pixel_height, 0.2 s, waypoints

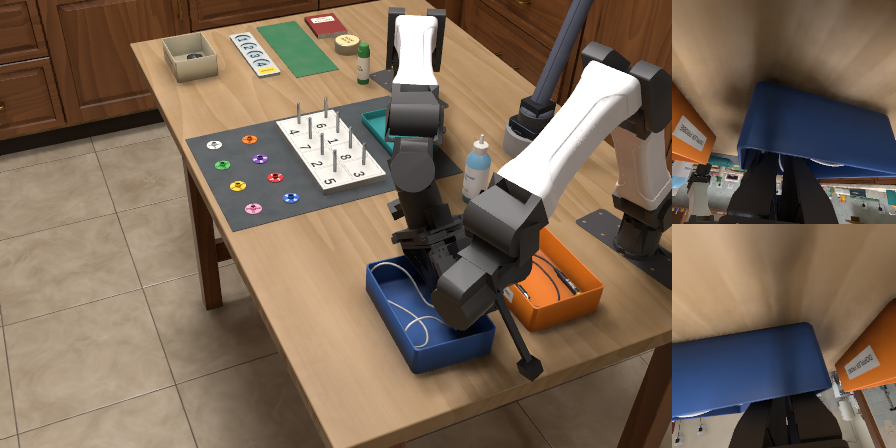R 147 788 839, 31 78 -55, 89 -4 45, 9. L 167 780 755, -28 79 55, -90 -1 -45, 8. Camera 809, 0 63 78, 100 -1 0

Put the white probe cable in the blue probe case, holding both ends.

R432282021500500500491 L453318033499490499492
